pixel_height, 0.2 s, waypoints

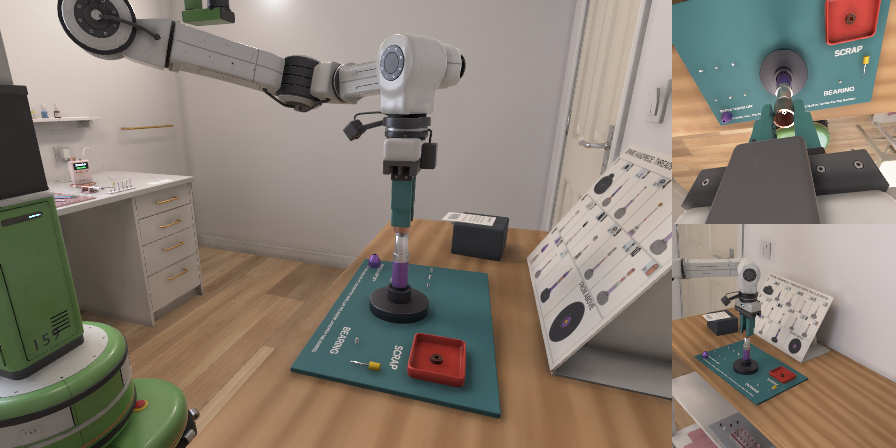R 105 169 589, 0 100 0, -32 0 -95, 25. Base. Camera 340, 0 29 96, 100 0 0

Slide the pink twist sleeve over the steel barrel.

R402216170500500500494
